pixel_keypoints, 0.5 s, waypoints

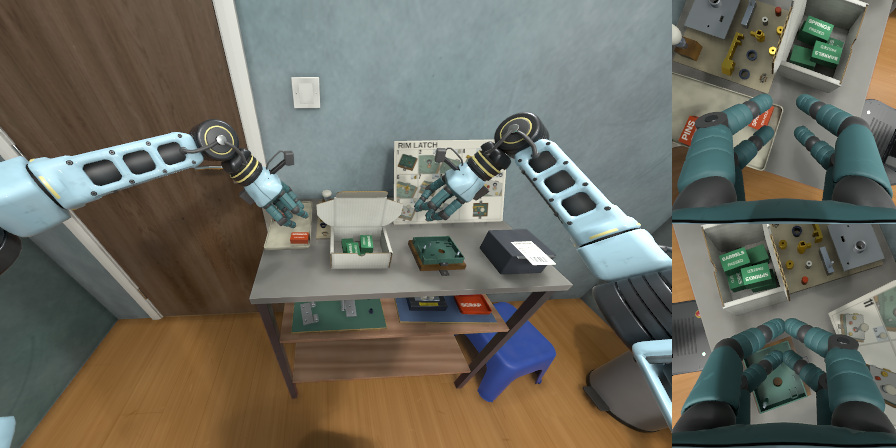R 217 -33 544, -54 56 63, 28 -58 76, 0, tips 19 -6 130, 19 7 131, -19 5 130, -19 -8 130. L -97 -24 534, 53 54 66, 35 57 -75, 21, tips 19 19 131, 19 -19 131, -19 -19 131, -19 19 131. Base. Camera 428, 0 -79 -61

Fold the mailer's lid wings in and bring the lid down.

R629425503585484486584469521t500485501i500513501m500515501r500487501 L438422534475481522470466531t500500500i500500500m500499500r500500500
